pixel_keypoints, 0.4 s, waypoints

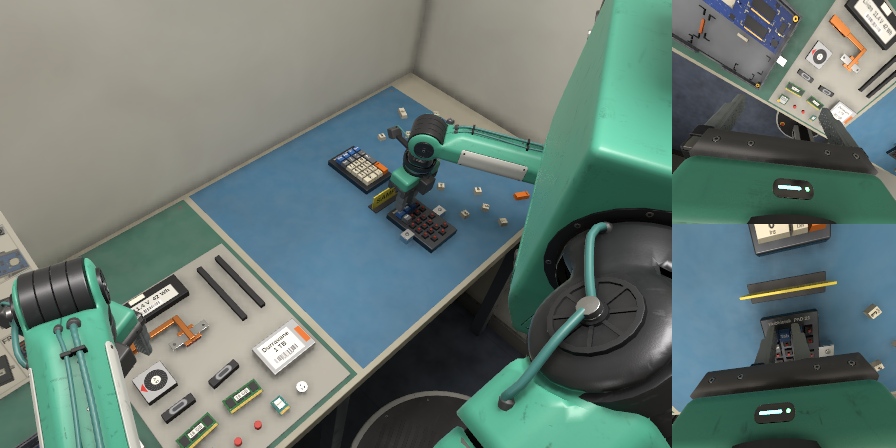R 159 -50 1238, -12 60 80, 73 -49 48, 22. L -289 211 703, -5 65 76, 39 -69 61, 110. Base. Camera 943, 6 -65 -76

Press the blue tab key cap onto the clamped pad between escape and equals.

R580411496565467501570460492 L253672500310677500247806500 B500500500
